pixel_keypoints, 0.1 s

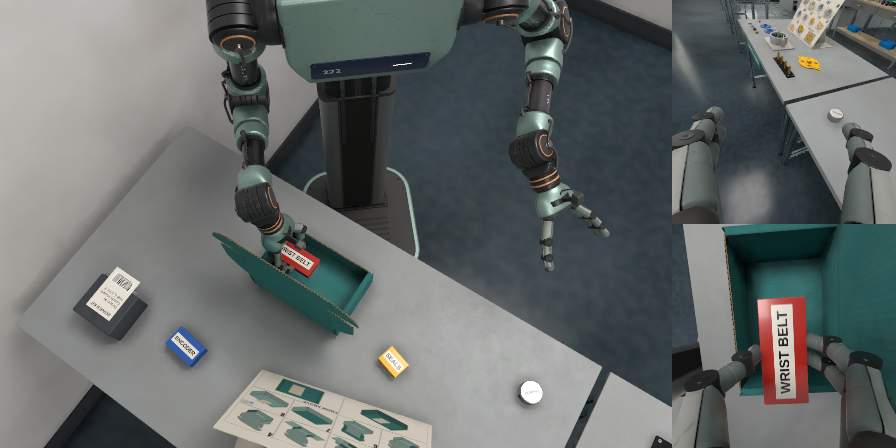R -100 74 1336, 26 50 82, -56 78 -30, 44, tips 0 -31 145, 12 30 146, -12 30 146. L 517 50 1217, 46 87 16, -85 48 -22, 126, tips 0 75 145, 12 -74 147, -12 -74 147. Base. Camera 1390, -3 -38 -92

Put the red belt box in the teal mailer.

R440512510463537507451561511t500516495i500486497m500486497 L714460500710558500761508500 B500500500
